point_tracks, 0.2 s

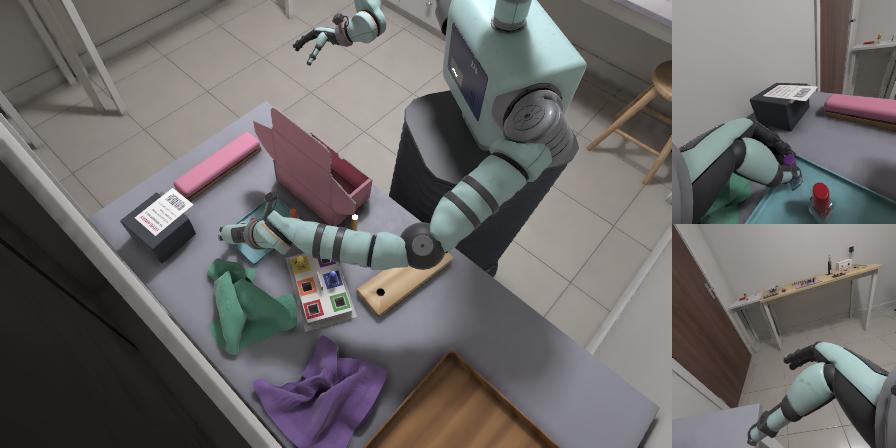R -91 -474 1254, -73 64 22, -41 -68 61, 81, tips 13 -10 103, 18 89 104, 3 90 105. L -239 15 1077, -15 -4 99, 97 -18 14, 9, tips 13 -28 105, 18 -49 107, 3 -51 106. Base. Camera 988, 3 -51 -86
0: (333.9, 20.9, 1.228)
1: (309.1, 61.1, 1.223)
2: (295.8, 44.8, 1.284)
3: (0.013, -0.010, 0.103)
4: (0.018, 0.089, 0.104)
5: (0.003, 0.090, 0.105)
10: (231.2, 232.3, 0.959)
11: (241.2, 228.0, 1.079)
12: (229.0, 230.2, 1.075)
13: (0.013, -0.028, 0.105)
14: (0.018, -0.049, 0.107)
15: (0.003, -0.051, 0.106)
base: (0.000, 0.000, 0.000)

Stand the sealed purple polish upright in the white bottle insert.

0: (333.9, 20.9, 1.227)
1: (309.1, 61.1, 1.223)
2: (295.8, 44.8, 1.284)
10: (231.2, 231.2, 0.955)
11: (239.3, 227.3, 1.075)
12: (230.9, 228.8, 1.072)
13: (0.014, -0.042, 0.100)
14: (0.018, -0.038, 0.103)
15: (0.003, -0.047, 0.103)
base: (0.000, 0.000, -0.001)
